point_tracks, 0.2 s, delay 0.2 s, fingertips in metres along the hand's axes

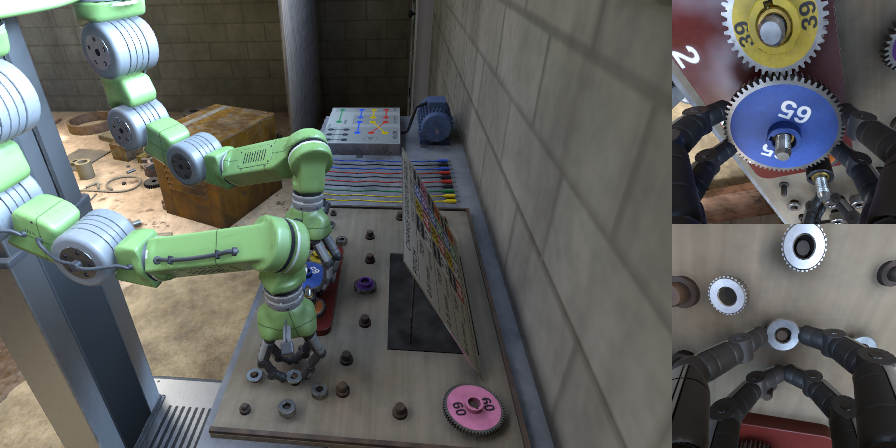R -74 244 797, 4 85 53, -99 10 -10, 22, tips 19 -19 146, 18 19 146, -18 5 145, -18 -5 145. L -62 103 950, -5 92 38, 89 21 -39, 84, tips 19 50 147, 18 -50 147, -18 -49 147, -18 50 147. Base. Camera 656, -4 -85 -53
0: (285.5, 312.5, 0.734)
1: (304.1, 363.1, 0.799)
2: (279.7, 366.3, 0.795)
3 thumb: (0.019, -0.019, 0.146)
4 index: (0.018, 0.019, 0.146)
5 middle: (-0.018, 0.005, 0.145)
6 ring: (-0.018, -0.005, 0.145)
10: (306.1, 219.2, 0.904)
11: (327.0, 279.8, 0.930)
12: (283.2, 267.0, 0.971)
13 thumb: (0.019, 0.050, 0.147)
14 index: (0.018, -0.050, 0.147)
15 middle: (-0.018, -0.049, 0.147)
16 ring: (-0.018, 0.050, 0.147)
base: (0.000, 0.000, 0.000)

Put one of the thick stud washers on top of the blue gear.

0: (284.2, 304.3, 0.725)
1: (298.6, 356.7, 0.789)
2: (282.7, 358.8, 0.787)
3 thumb: (0.019, -0.003, 0.140)
4 index: (0.018, -0.002, 0.137)
5 middle: (-0.018, -0.015, 0.134)
6 ring: (-0.018, 0.015, 0.134)
10: (306.0, 218.4, 0.903)
11: (323.9, 278.1, 0.932)
12: (286.2, 267.2, 0.967)
13 thumb: (0.017, 0.019, 0.143)
14 index: (0.022, -0.004, 0.137)
15 middle: (-0.014, -0.003, 0.136)
16 ring: (-0.014, 0.003, 0.137)
